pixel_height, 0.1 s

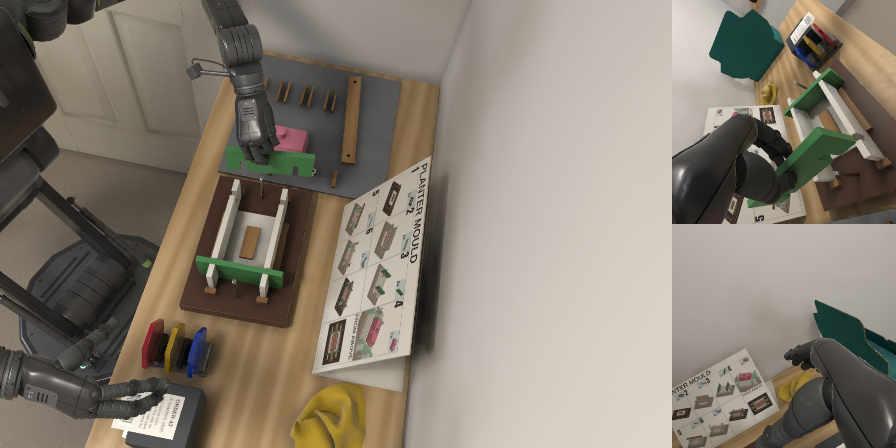R -202 767 203, 65 48 59, 68 -3 -73, 96, tips 15 -12 123, 21 106 124, 4 106 125, -13 107 122, -28 104 102. L -63 928 673, 30 95 -1, 1 0 100, 8, tips 15 -34 124, 24 -56 125, 6 -57 126, -10 -42 56, -22 -42 51. Base. Camera 1151, 9 87 48, 100 -10 0

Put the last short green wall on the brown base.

R134354384 L251170195499513499492t501489497i499506498m499506498r500500500l501501500 B500500500
